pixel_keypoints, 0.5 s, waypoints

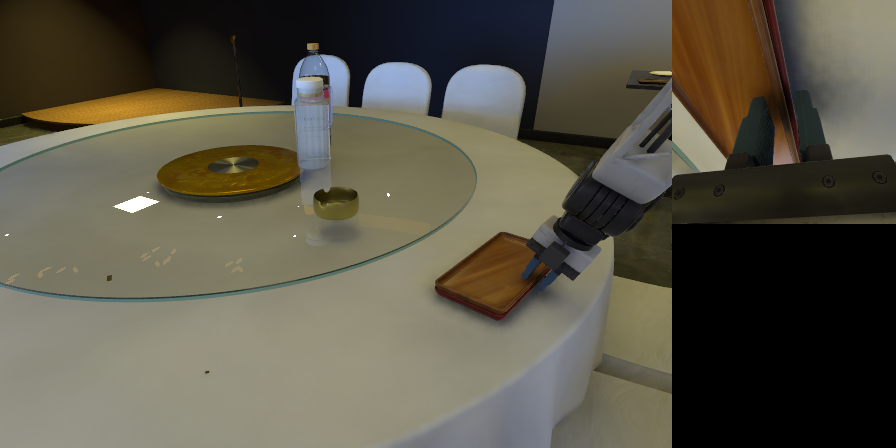R 369 94 833, -26 71 65, 67 62 -40, 22. Camera 490, -3 -90 -44

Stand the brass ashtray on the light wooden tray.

R729475489679533496703564484
